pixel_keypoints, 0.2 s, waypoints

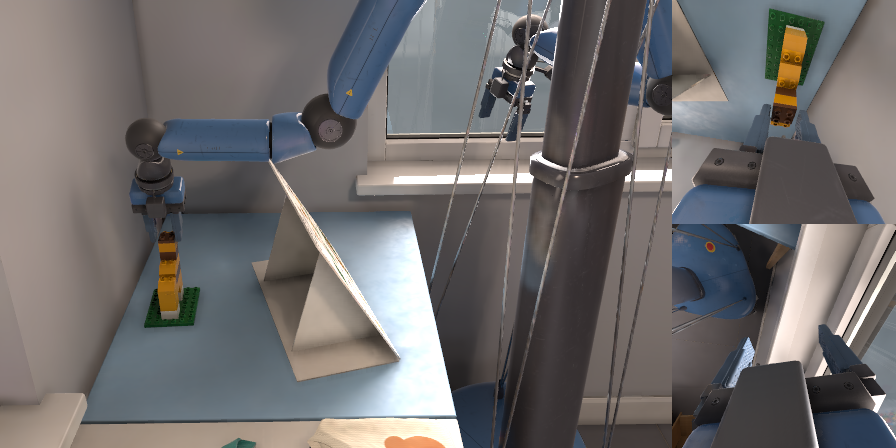R 374 -231 1665, -16 78 61, -45 -61 65, 94. L -333 18 1417, -1 74 67, -100 4 -6, 38. Base. Camera 1570, -1 -88 -47

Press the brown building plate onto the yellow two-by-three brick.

R677279500 L321440500314512499347510500 B500500500
